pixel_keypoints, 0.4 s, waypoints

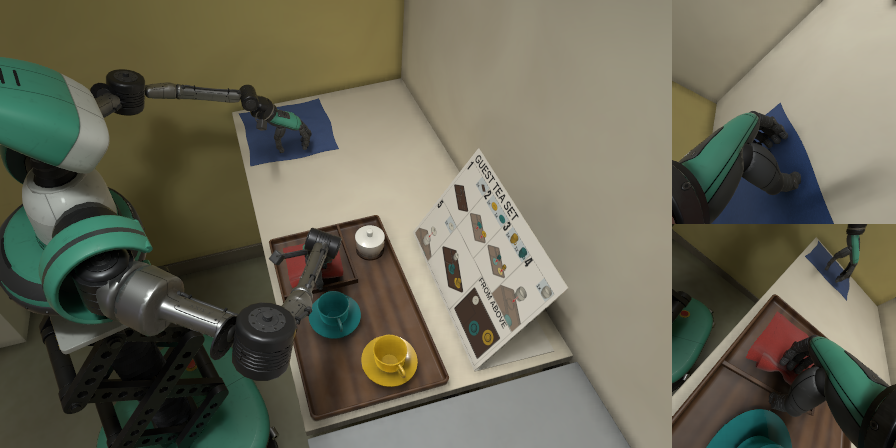R -48 129 1356, 10 76 64, -24 -61 76, 45, tips 15 17 124, 21 77 125, 4 77 125, -12 77 122, -27 80 109. L -134 -240 1710, 5 67 74, -97 20 -12, 56, tips 15 -11 124, 21 -82 125, 4 -82 125, -13 -82 122, -28 -84 109. Base. Camera 1142, -5 -66 -75

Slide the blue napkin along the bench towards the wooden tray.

R474516472482583479476549481t500500500i500500500m500500499r500500500l500499500 L452337500t500500500i500499500m500500500r500499500l500500500 B500500500
